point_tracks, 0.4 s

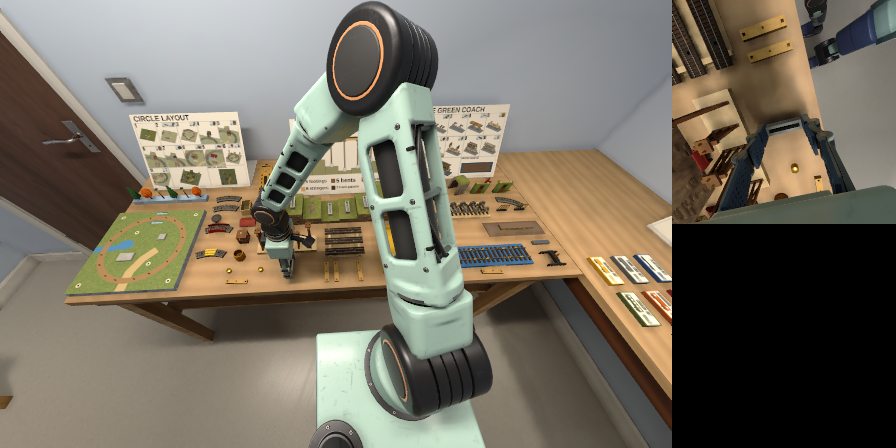R -149 132 725, 0 61 79, 3 79 -61, 57. Base. Camera 698, 0 -61 -79
0: (282.1, 243.9, 0.630)
1: (290.1, 253.4, 0.749)
2: (287.8, 275.0, 0.701)
base: (0.000, 0.000, 0.000)

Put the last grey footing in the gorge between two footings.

0: (279.4, 221.5, 0.582)
1: (288.3, 236.0, 0.699)
2: (285.8, 256.6, 0.655)
